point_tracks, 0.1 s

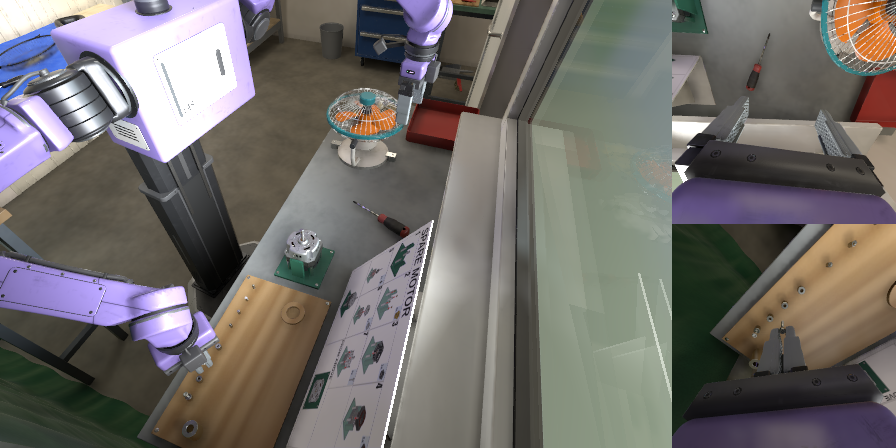R -258 265 656, 0 65 76, 77 -48 41, 8. L 178 -281 825, -1 65 76, 46 -67 58, 94. Base. Camera 755, 1 -65 -76
0: (179.0, 335.9, 0.565)
1: (193.6, 365.6, 0.650)
2: (207.2, 356.2, 0.662)
10: (418.2, 56.1, 0.734)
11: (416.2, 96.0, 0.858)
12: (400.3, 118.4, 0.792)
base: (0.000, 0.000, 0.000)

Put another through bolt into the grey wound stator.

0: (206.5, 305.9, 0.580)
1: (218.5, 337.1, 0.667)
2: (228.0, 331.3, 0.675)
10: (418.5, 56.2, 0.734)
11: (416.5, 96.1, 0.859)
12: (400.7, 118.6, 0.793)
